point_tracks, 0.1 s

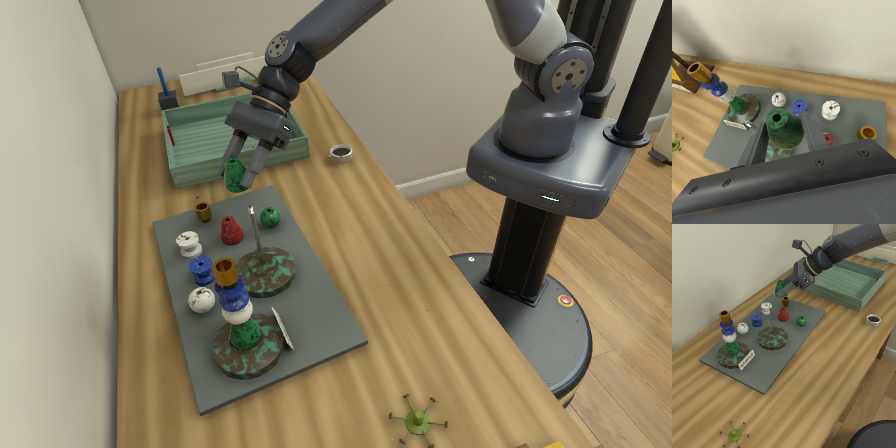R -172 -84 809, -42 91 0, -79 -37 48, 45. Base. Camera 663, -6 -74 -66
0: (264.6, 111.3, 0.809)
1: (248.6, 180.4, 0.793)
2: (222.8, 168.5, 0.824)
base: (0.000, 0.000, 0.000)

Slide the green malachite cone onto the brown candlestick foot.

0: (269.4, 113.5, 0.768)
1: (252.4, 185.8, 0.755)
2: (228.3, 175.3, 0.781)
